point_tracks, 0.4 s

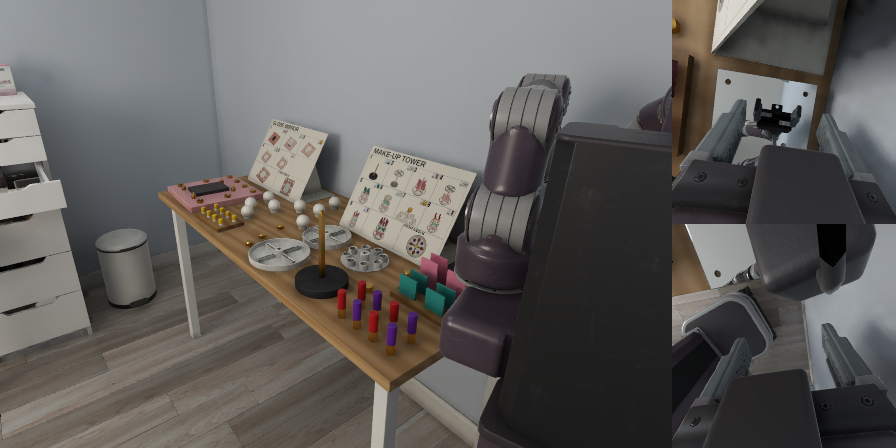R 548 99 1021, -8 88 46, 78 -24 58, 80. L 421 30 1174, -28 69 66, 78 -24 58, 80. Base. Camera 600, 1 -92 -40
0: (580.2, 219.9, 0.965)
1: (553.0, 270.4, 0.992)
2: (572.3, 258.2, 1.050)
10: (511.6, 202.3, 1.094)
11: (497.5, 229.3, 1.203)
12: (476.8, 238.5, 1.145)
base: (0.000, 0.000, 0.000)

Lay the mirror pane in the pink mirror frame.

0: (577.7, 229.2, 0.975)
1: (550.8, 278.9, 1.002)
2: (570.1, 266.3, 1.060)
10: (510.3, 211.1, 1.103)
11: (496.5, 237.1, 1.212)
12: (475.9, 246.6, 1.154)
